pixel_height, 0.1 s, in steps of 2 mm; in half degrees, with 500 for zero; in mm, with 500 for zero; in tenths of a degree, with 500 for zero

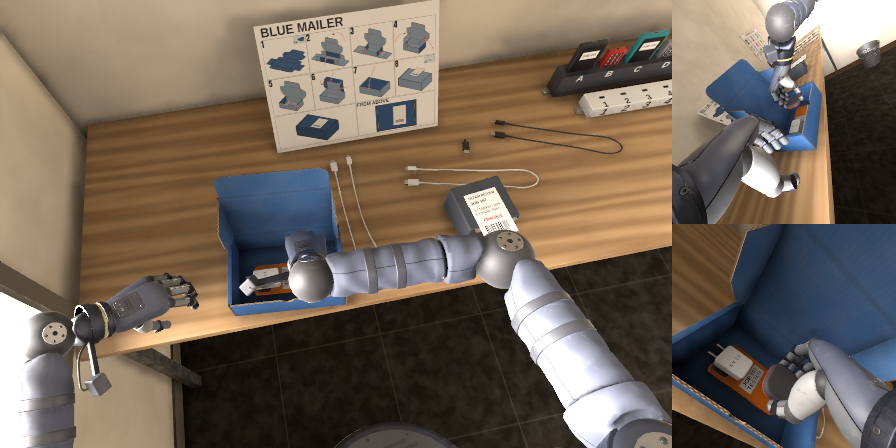R -80 897 355, 0 100 0, -20 0 98, 52, tips 15 12 124, 21 79 126, 4 79 126, -12 73 122, -27 74 110. L -299 845 240, 21 96 16, -77 26 -58, 47, tips 15 -16 125, 21 -78 126, 4 -78 126, -12 -78 121, -28 -80 109. Base. Camera 1777, -1 89 45, 100 1 0

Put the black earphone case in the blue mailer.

R301271422500500500485t502534492i499480496m501488497r500497499l500500500 L177313466500500500501t500500500m500500500r500500500l500500500 B500500500
